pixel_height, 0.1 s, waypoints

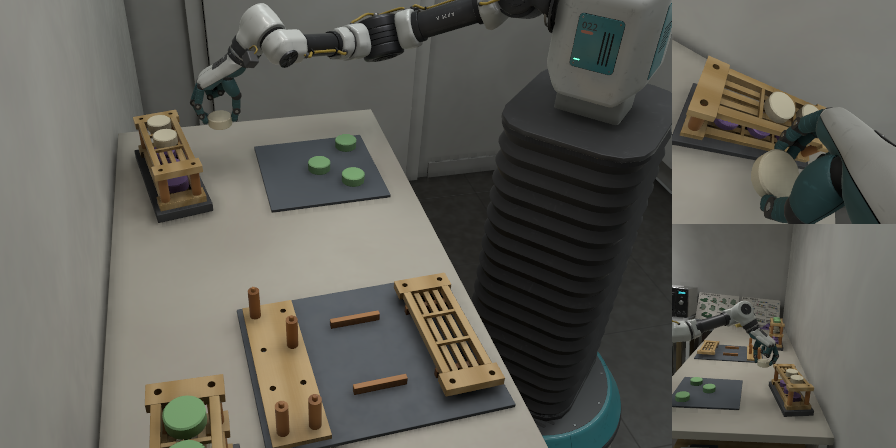R -247 748 1349, 1 100 0, -100 1 -4, 45, tips 15 15 124, 24 75 126, 7 75 125, -10 42 56, -22 42 51. Base. Camera 912, 1 61 79, 100 -1 0

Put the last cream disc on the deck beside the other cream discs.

R218115166500500500486t502517497i499492498m500492497r500501500l500500500 B526448569
